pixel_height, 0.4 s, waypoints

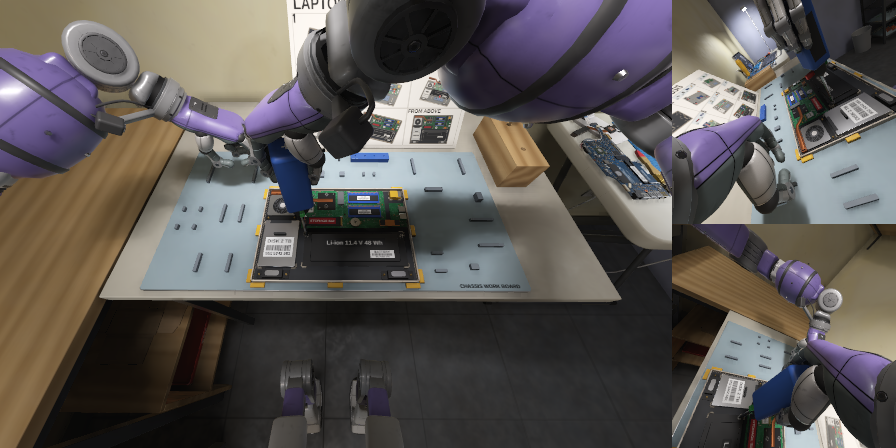R -59 236 212, 2 100 5, -92 0 40, 36, tips 6 22 123, 23 74 126, 5 72 126, -12 61 121. L -200 343 336, 0 100 0, -99 0 -17, 4, tips 17 -33 107, 18 -61 108, 7 -43 74, -10 -40 66. Base. Head 0 60. Camera 422, 0 87 50, 100 0 0

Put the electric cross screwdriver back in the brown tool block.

R294177183500503498485t523543482i497468489m500487497r500500500 L239165080500500500501t500500500i500500500m500500500r500500500 B500500500 E500500
